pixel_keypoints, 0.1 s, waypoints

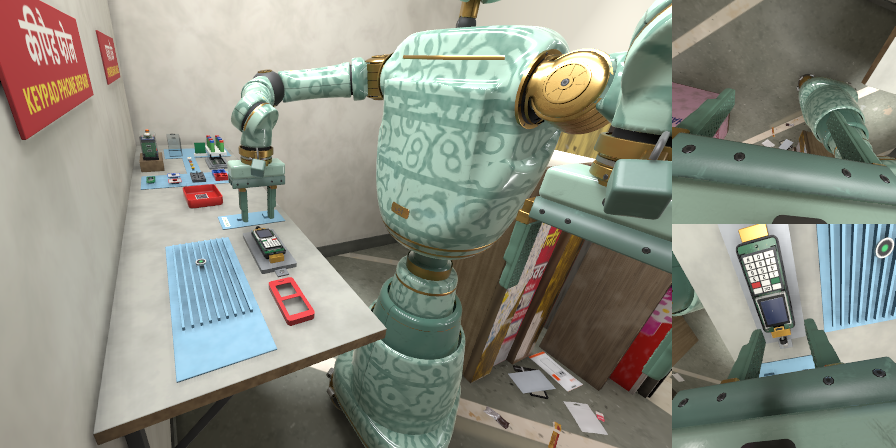R -176 -22 708, -8 90 44, -88 14 -46, 48. L 214 78 282, -8 90 43, -51 -41 76, 110. Base. Camera 373, 8 -90 -43

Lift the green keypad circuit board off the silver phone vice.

R428421476444496479415504475 L801439500669572500830709501 B500500500
